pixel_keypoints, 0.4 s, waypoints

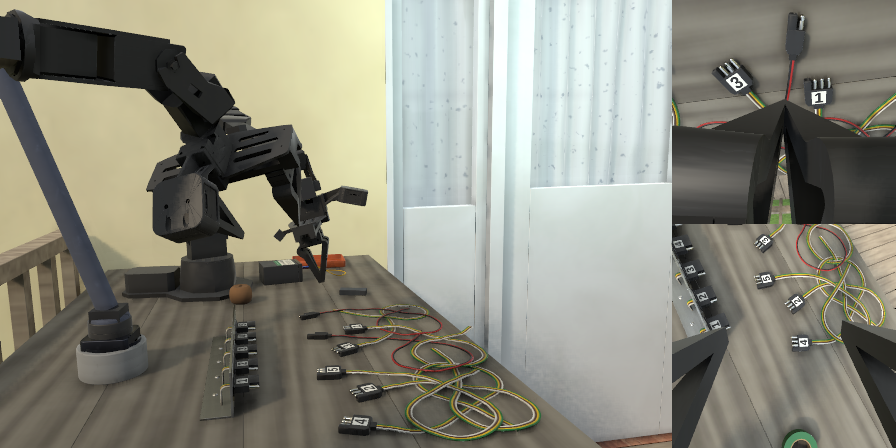R -76 1 568, 35 65 68, 94 -21 -28, 66. L -24 89 913, 26 96 13, 4 -14 99, 0. Camera 332, -2 -99 -14

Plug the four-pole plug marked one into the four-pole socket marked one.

L475484510493576530493588488
